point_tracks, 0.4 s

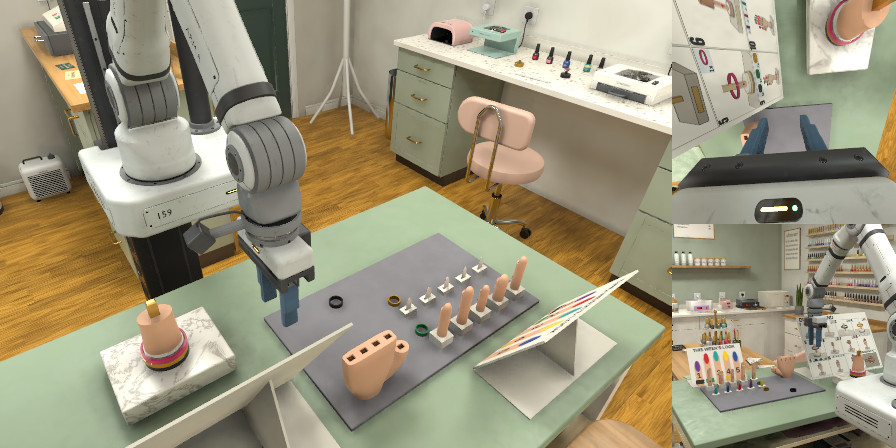R -77 108 621, -1 82 58, -58 -48 66, 45. Base. Camera 1478, 0 -81 -58
0: (271.8, 231.3, 0.551)
1: (290.4, 317.6, 0.599)
2: (266.1, 289.1, 0.642)
base: (0.000, 0.000, 0.000)

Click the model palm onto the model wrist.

0: (348.6, 251.1, 0.555)
1: (361.5, 335.3, 0.603)
2: (332.7, 305.9, 0.646)
